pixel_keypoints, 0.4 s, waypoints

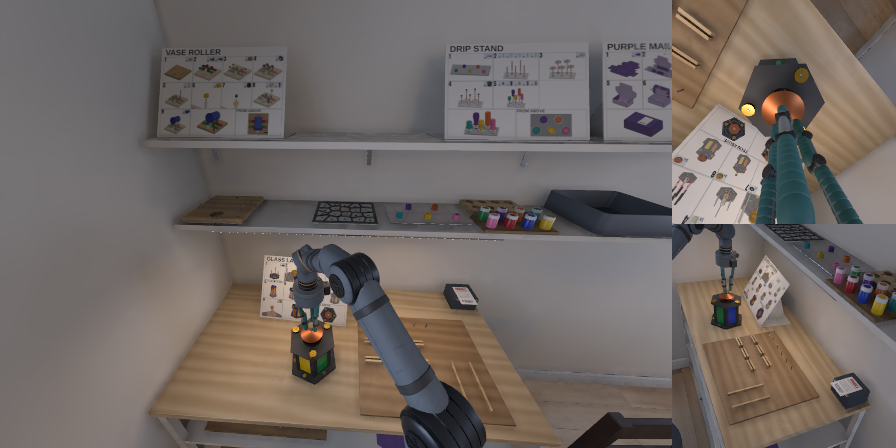R -90 370 820, 0 88 47, -21 46 -86, 24. Base. Camera 915, 0 -88 -47

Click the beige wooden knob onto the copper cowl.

R473616505476645499474657511
